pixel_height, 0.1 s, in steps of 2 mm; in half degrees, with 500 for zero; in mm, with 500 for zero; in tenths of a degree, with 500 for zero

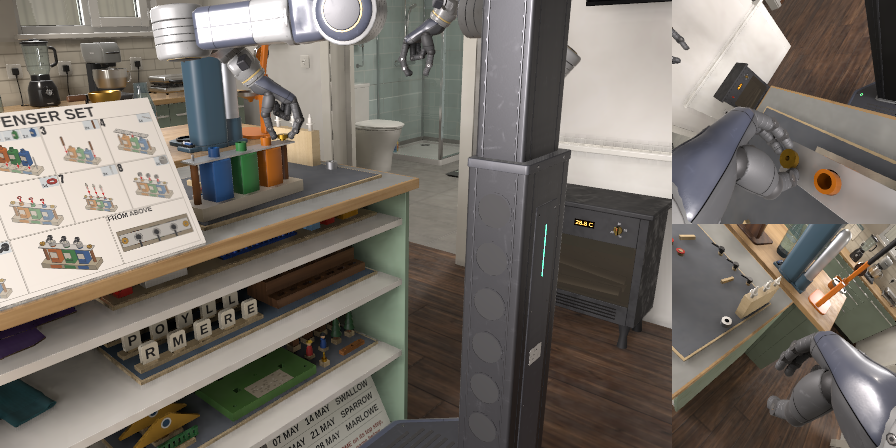R 218 101 1599, 0 100 0, -87 0 49, 34, tips 15 22 124, 24 72 126, 6 71 125, -10 40 66, -21 39 59. L -135 218 1345, -1 100 -1, -97 -1 -24, 25, tips 15 -27 124, 24 -66 125, 6 -68 125, -10 -43 56, -22 -42 51. Base. Camera 1247, -1 32 95, 100 3 0

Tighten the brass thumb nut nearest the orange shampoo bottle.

R416070573500500500501t500500500i500500500m500500500r500500500l500500499 L281132515501448500500t500501499i500500500m500501500r500500500l500500500 B500500500
